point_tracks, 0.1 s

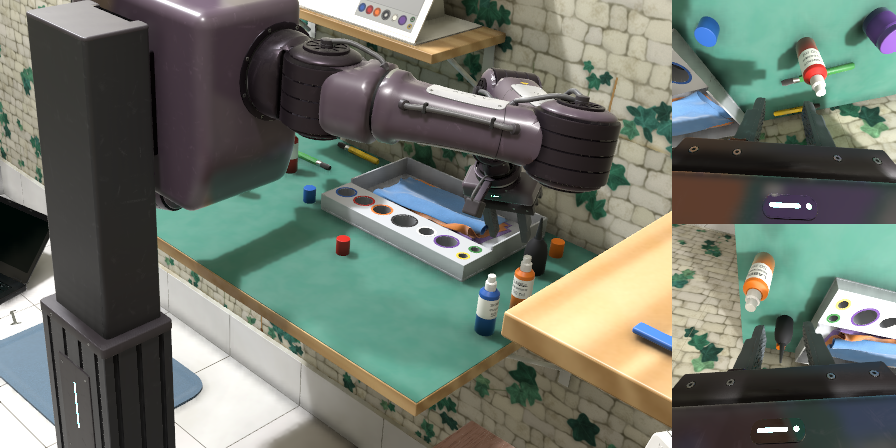R 279 11 1524, 25 67 70, -87 -16 46, 42. L -66 -203 1889, 26 65 71, -47 -56 68, 42. Base. Camera 852, 5 -88 -48
0: (499.0, 177.7, 1.440)
1: (527.3, 233.2, 1.510)
2: (490.4, 226.8, 1.538)
10: (283.4, 75.5, 1.803)
11: (294.9, 113.7, 1.910)
12: (308.6, 128.9, 1.868)
base: (0.000, 0.000, 0.000)

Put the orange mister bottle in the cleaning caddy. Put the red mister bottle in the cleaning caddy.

0: (503.4, 182.5, 1.428)
1: (531.4, 239.6, 1.496)
2: (495.7, 230.3, 1.529)
10: (278.3, 72.5, 1.814)
11: (288.2, 111.9, 1.920)
12: (304.4, 125.2, 1.879)
